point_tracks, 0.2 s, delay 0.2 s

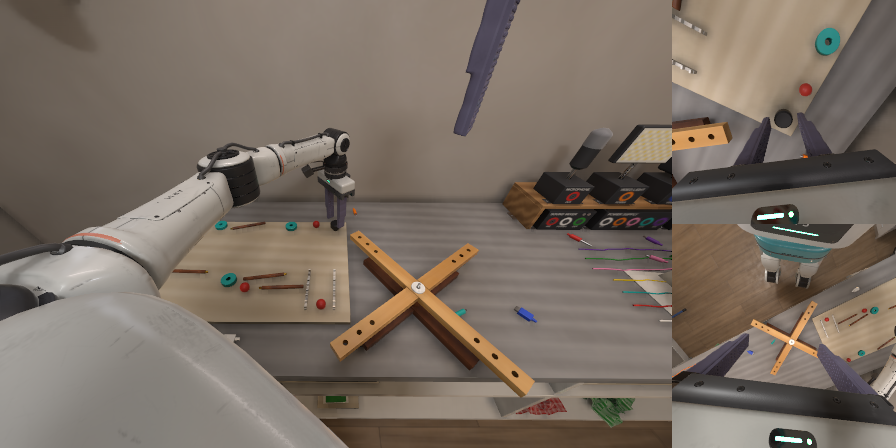R 170 -65 161, 0 76 64, -81 -37 44, 128. L -2 -17 752, 0 77 64, -58 -53 63, 50. Base. Head 36 40. Camera 528, 0 -76 -64
0: (786.5, -194.9, 0.084)
1: (735.2, 157.7, 0.129)
2: (461.0, 115.9, 0.194)
10: (334.3, 187.0, 0.675)
11: (328.6, 212.9, 0.774)
12: (340.5, 223.5, 0.730)
base: (0.000, 0.000, 0.000)
head: (0.620, 0.700)

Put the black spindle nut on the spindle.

0: (786.6, -194.3, 0.084)
1: (735.3, 157.8, 0.129)
2: (461.3, 116.0, 0.194)
10: (334.5, 193.3, 0.689)
11: (328.8, 218.0, 0.788)
12: (340.8, 228.6, 0.744)
